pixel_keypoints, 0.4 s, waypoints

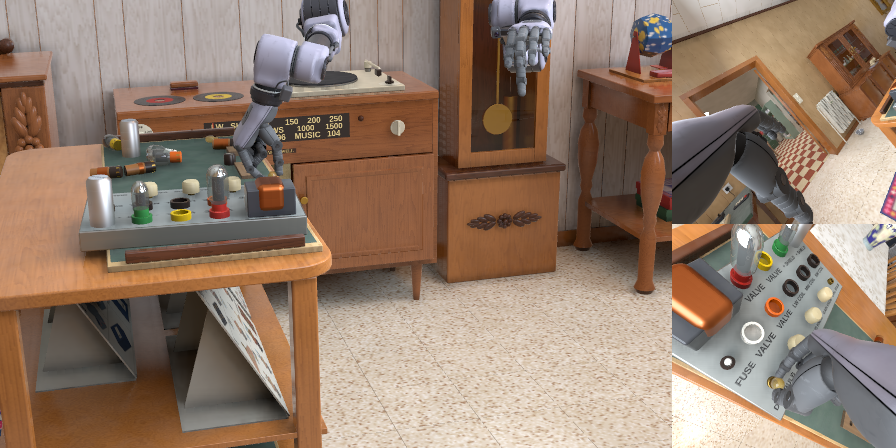R -123 -97 1913, 41 81 42, -90 44 2, 4, tips 15 34 124, 22 62 125, 5 44 63, -12 42 57, -27 39 52. L 339 -276 1874, -11 95 -31, 29 32 90, 96, tips 15 12 123, 26 -105 124, 5 -106 125, -16 -106 122, -40 -102 103. Base. Camera 573, -2 -95 -31

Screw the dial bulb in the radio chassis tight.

R411335521439420497433424504t503510497i500491497m500500499r500500499l500500500 L683194500 B500500500
